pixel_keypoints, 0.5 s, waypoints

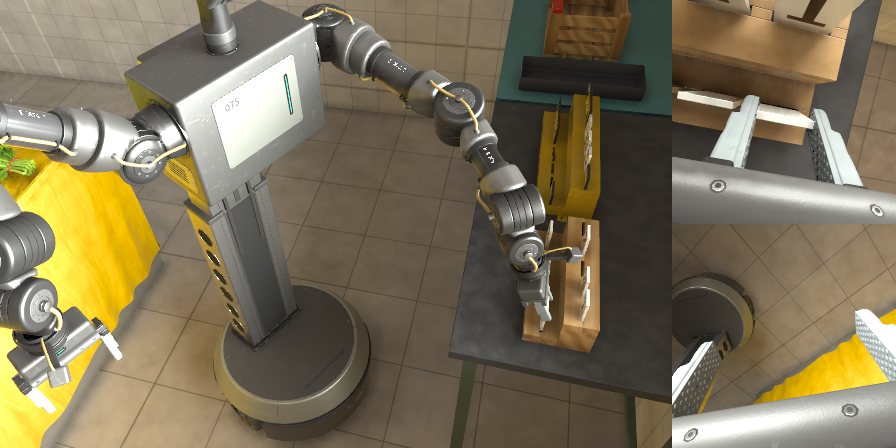R -402 242 923, 8 67 74, -69 58 -44, 110. L 442 172 1231, 45 68 58, -28 73 -62, 41. Base. Camera 1154, -8 -67 -74

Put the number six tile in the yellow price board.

R213667500 L692511473705584477707555473 B500500500
